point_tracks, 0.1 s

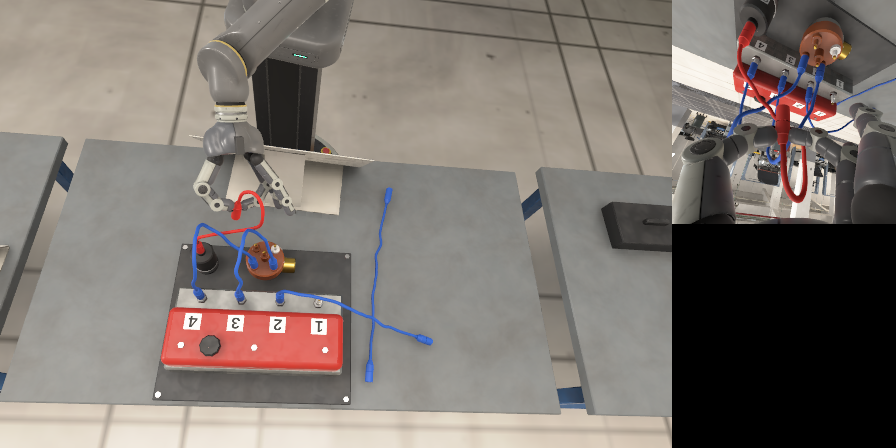R -198 -30 843, 0 95 33, 91 -13 39, 11, tips 0 -20 157, 30 94 177, 0 15 160, -30 100 175. Base. Camera 1055, 11 -42 -90
0: (233.0, 148.7, 0.804)
1: (229.7, 208.9, 0.837)
2: (245.1, 207.1, 0.849)
3: (0.000, -0.020, 0.157)
4: (0.030, 0.094, 0.177)
5: (0.000, 0.015, 0.160)
6: (-0.030, 0.100, 0.175)
base: (0.000, 0.000, 0.000)

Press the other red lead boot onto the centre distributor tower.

0: (249.1, 166.4, 0.821)
1: (246.9, 221.7, 0.869)
2: (256.6, 221.1, 0.874)
3: (0.000, -0.004, 0.147)
5: (0.000, -0.014, 0.140)
6: (-0.030, 0.099, 0.175)
